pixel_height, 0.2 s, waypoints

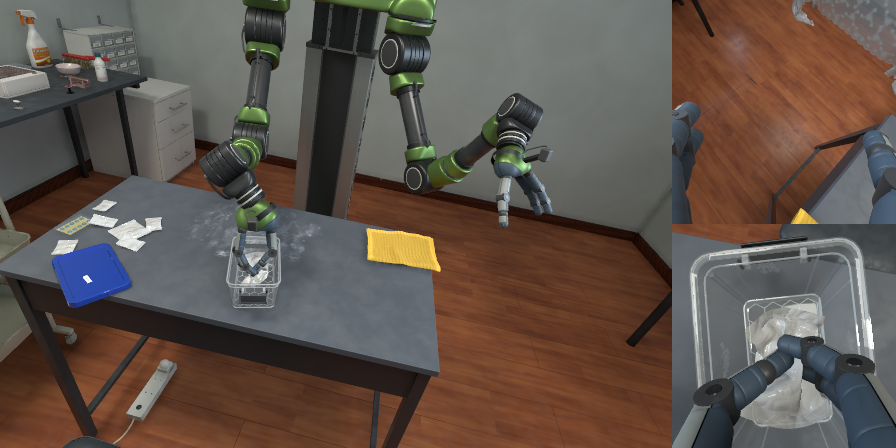R -104 553 618, 5 91 -41, -99 0 -13, 0, tips 0 -1 144, 12 4 146, -12 13 146. L 470 372 681, 34 77 -55, -85 0 -53, 126, tips 0 75 145, 12 -74 147, -12 -74 147. Camera 609, 8 55 83, 99 -14 0

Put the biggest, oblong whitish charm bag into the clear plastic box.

R254267057500500500503t500488501i500509500m500501499 L523213238
